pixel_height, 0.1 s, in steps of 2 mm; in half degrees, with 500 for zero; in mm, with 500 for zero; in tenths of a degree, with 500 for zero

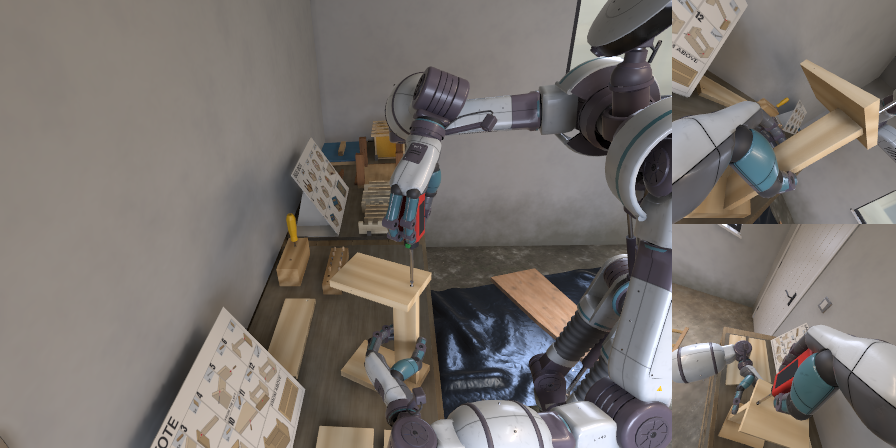R 110 426 713, -4 100 1, -63 -1 -78, 36, tips 18 29 153, 29 83 154, 6 87 154. L 89 718 722, 55 1 83, 83 1 -55, 48, tips 22 -24 153, 29 -93 154, 6 -93 155. Base. Camera 1704, -5 49 87, 100 9 0

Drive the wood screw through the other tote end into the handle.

R413232633501501500485t508541486i501474491m500484495 L404338493500500500486t504460488i500528493m500515496 B500500500
